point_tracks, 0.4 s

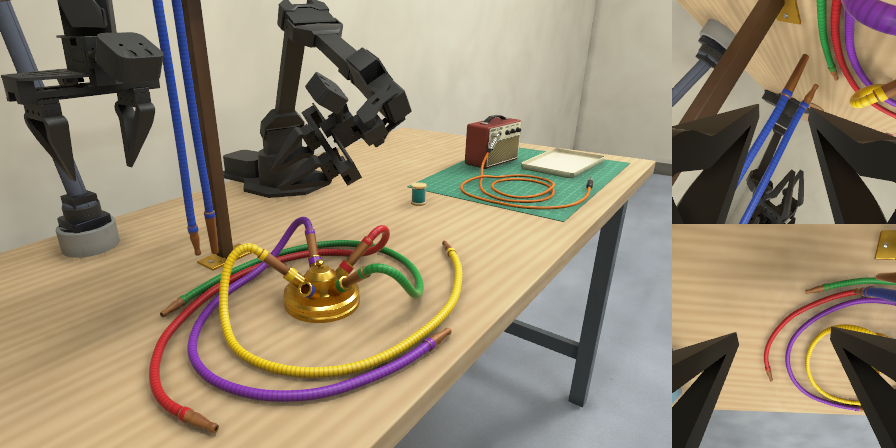R -265 -68 556, -1 92 40, 61 -31 73, 66. L -84 -74 747, -85 53 5, 41 70 -58, 35. Camera 378, -4 -92 -39
0: (81.1, 50.8, 0.508)
1: (63.1, 171.4, 0.524)
2: (135.8, 154.8, 0.588)
10: (346.7, 132.2, 0.741)
11: (286.2, 186.6, 0.731)
12: (273.8, 163.1, 0.763)

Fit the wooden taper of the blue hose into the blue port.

0: (81.1, 51.0, 0.509)
1: (63.1, 171.6, 0.525)
2: (135.8, 155.0, 0.588)
10: (323.0, 145.5, 0.753)
11: (257.7, 190.7, 0.723)
12: (249.3, 173.4, 0.765)
